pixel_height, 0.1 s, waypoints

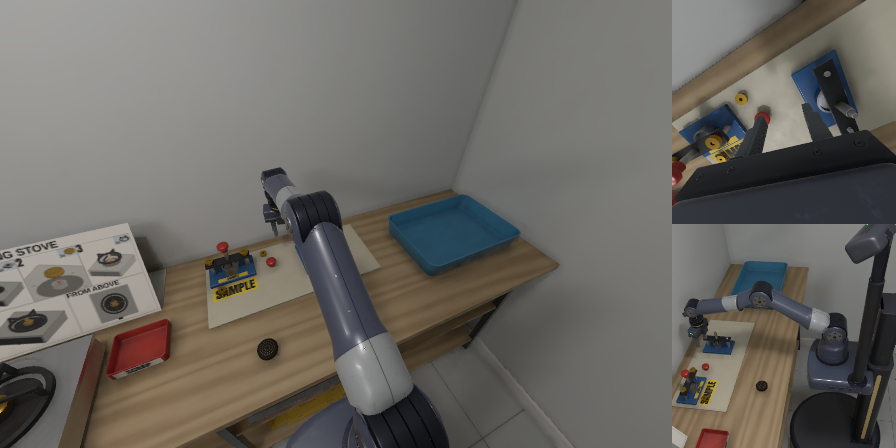R -187 617 687, -1 100 8, 98 -1 20, 52. Base. Camera 759, 0 65 76, 100 0 0

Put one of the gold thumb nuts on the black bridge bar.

R272235116505510501500 B501499499
